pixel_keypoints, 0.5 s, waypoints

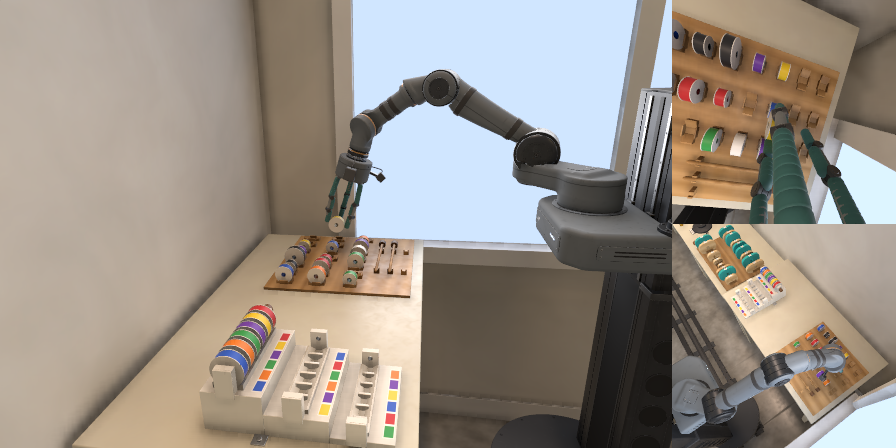R 9 -16 1430, -26 89 37, -73 -43 54, 56. Base. Camera 556, -3 -95 -32

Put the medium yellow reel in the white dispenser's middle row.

R508456356509527359490512361 B500500500
